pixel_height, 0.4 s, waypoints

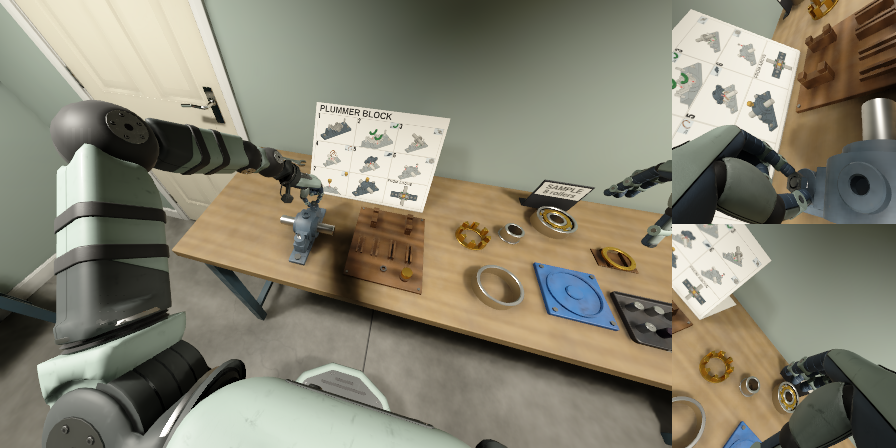R 441 254 219, 0 100 0, 25 0 97, 81, tips 13 -10 103, 18 89 104, 3 90 105, -11 90 102. L -71 510 488, 1 100 -1, -86 0 -51, 8, tips 13 -25 104, 13 -54 105, 5 -36 56, -8 -34 50. Base. Head 14 52. Camera 597, 0 79 62, 100 0 0

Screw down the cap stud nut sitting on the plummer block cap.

R631213343 L313201087499390501501t501500500i500500500m500500500r500500500 B500500500
